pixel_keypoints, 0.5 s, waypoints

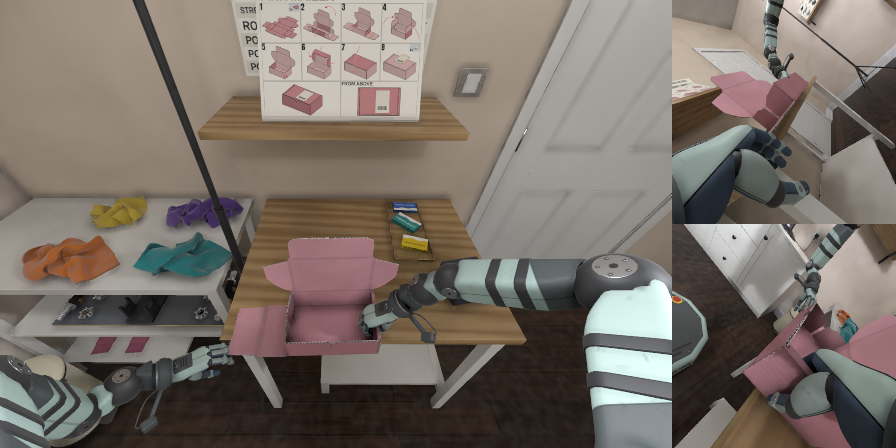R 100 282 668, 1 74 67, -100 2 0, 4, tips 12 30 105, 17 46 103, 3 47 103, -10 51 101. L -292 368 663, 48 46 75, -74 66 7, 33, tips 13 -15 105, 18 -64 106, 2 -58 104, -10 -64 102. Base. Head 0 42. Camera 1456, 0 -74 -67

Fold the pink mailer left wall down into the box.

R540627505538662504532663504t505532484i500489495m501496499r500497500 L347682415382703427401680427t500500500i500500500m502488501r500500500 B500500499
